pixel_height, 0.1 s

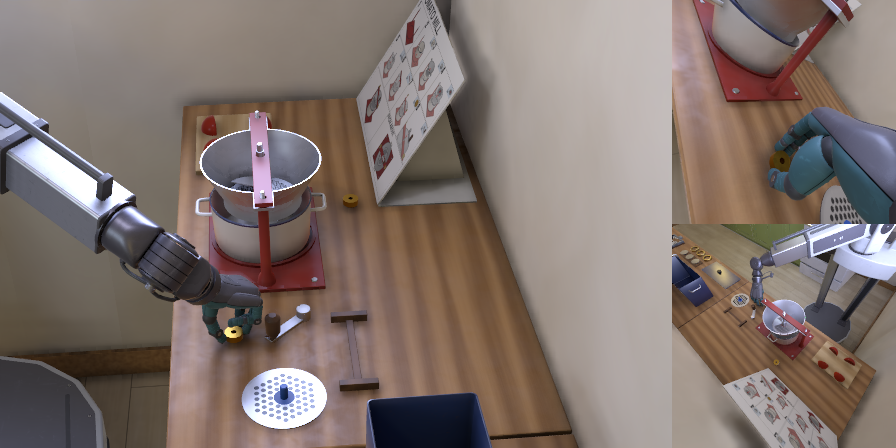R -169 1122 1286, 0 100 0, 75 0 66, 25, tips 15 26 122, 23 64 123, 6 67 123, -8 31 78, -18 32 70. Base. Camera 1142, 0 58 81, 100 0 0

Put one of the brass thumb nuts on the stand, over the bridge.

R232328019500500500498t500500500i500496499m500500500r500499500l500500500 B500500500
